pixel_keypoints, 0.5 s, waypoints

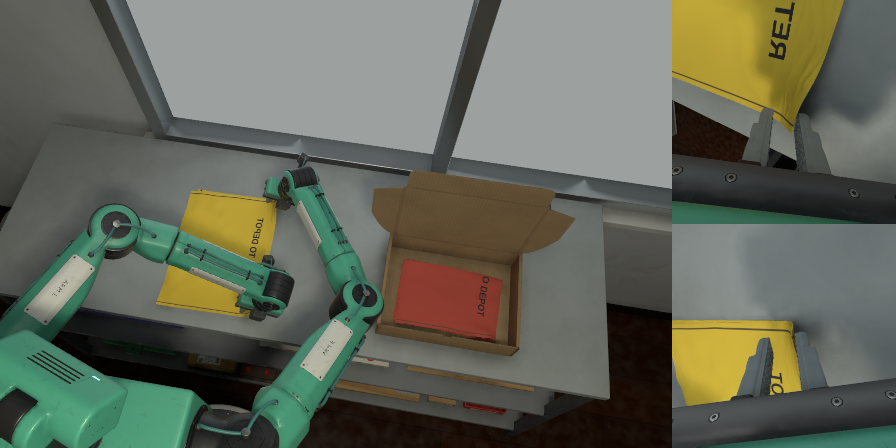R -174 -67 1629, -41 18 89, 90 25 36, 22. L -224 222 1485, -43 35 84, 89 31 33, 22. Base. Camera 1457, 0 -45 -89

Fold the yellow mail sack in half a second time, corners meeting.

R448427467428448470449451471 L416577473418605477396590480 B500500500
